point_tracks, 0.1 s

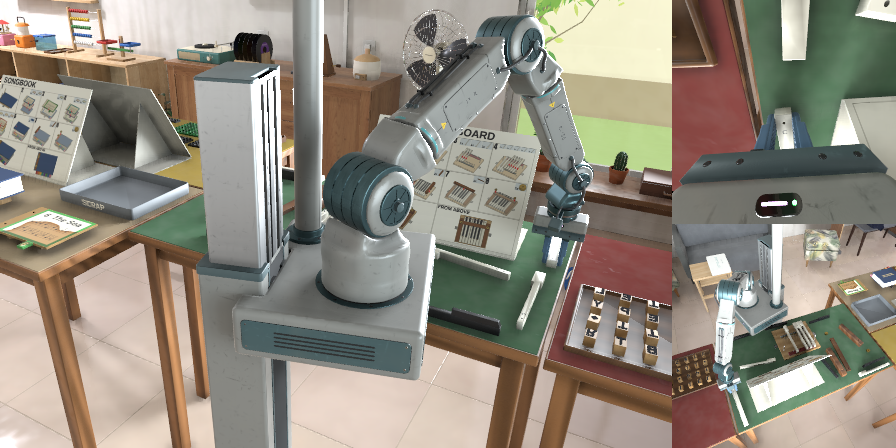R 506 80 1327, 3 84 54, -91 -20 37, 21. Base. Camera 1431, 2 -90 -43
0: (561.0, 213.9, 1.262)
1: (561.0, 259.4, 1.319)
2: (542.4, 255.5, 1.335)
base: (0.000, 0.000, 0.000)

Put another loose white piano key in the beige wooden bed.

0: (564.2, 215.1, 1.259)
1: (559.2, 259.6, 1.321)
2: (550.2, 257.7, 1.328)
